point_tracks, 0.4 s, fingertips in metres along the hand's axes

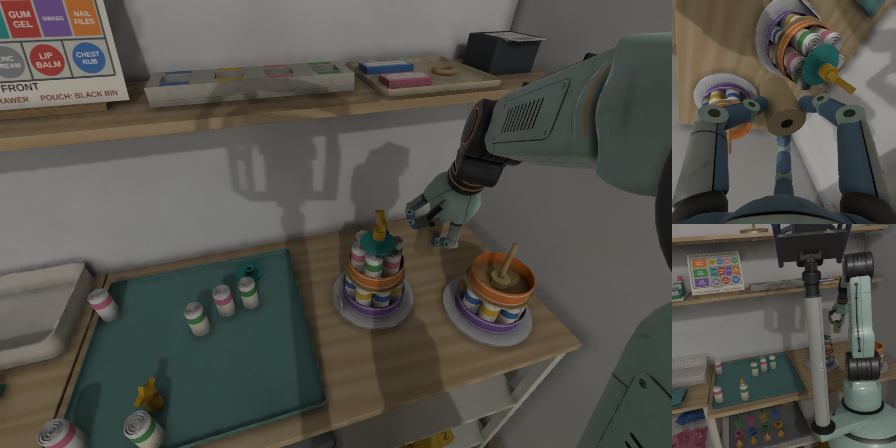R 189 8 625, -9 51 86, -22 -85 48, 40, tips 0 -29 146, 25 13 146, -24 14 146. Base. Camera 729, 0 -78 -63
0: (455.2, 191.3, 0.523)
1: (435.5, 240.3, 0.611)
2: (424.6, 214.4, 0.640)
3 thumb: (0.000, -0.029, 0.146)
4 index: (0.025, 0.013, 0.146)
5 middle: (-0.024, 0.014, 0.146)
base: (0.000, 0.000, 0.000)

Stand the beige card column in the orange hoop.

0: (521.3, 183.2, 0.543)
1: (491.9, 228.5, 0.635)
2: (482.1, 210.0, 0.657)
3 thumb: (0.000, -0.016, 0.141)
4 index: (0.008, 0.005, 0.139)
5 middle: (-0.007, 0.004, 0.139)
